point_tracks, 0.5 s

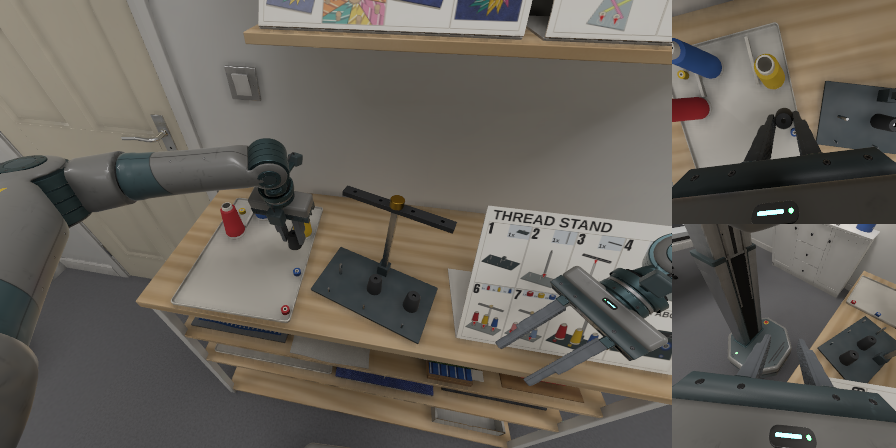R 296 221 458, -72 65 26, -36 -66 66, 49. L -108 33 719, 5 54 84, 97 18 -17, 33. Base. Head 6 45. Camera 627, 0 -70 -71
0: (587.3, 317.4, 0.427)
1: (534.6, 380.5, 0.435)
2: (501.4, 339.0, 0.481)
10: (283.0, 208.6, 0.618)
11: (302.5, 238.0, 0.715)
12: (283.0, 234.2, 0.724)
base: (0.000, 0.000, 0.000)
head: (0.104, 0.786)

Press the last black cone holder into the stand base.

0: (587.6, 317.4, 0.427)
1: (534.9, 380.3, 0.435)
2: (501.7, 338.9, 0.481)
10: (326.3, 215.9, 0.576)
11: (334.2, 245.2, 0.674)
12: (326.0, 243.6, 0.678)
